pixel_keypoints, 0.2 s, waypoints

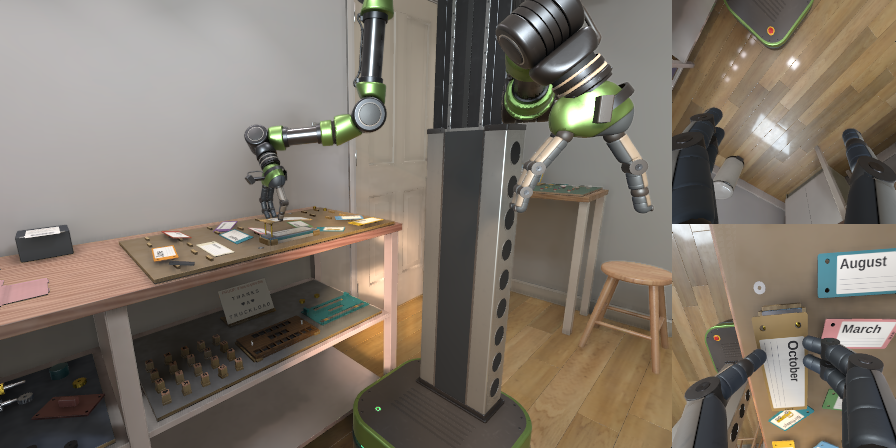R -186 -29 1045, 3 98 22, -65 -15 74, 39, tips 0 -28 145, 12 28 146, -12 28 147. L 332 -31 466, 3 98 22, 97 3 -24, 126, tips 0 75 145, 12 -74 147, -12 -74 147. Base. Camera 295, -3 -97 -22

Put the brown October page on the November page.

R437427502443487507436484497t500511497i500492498m500491498 L751328500
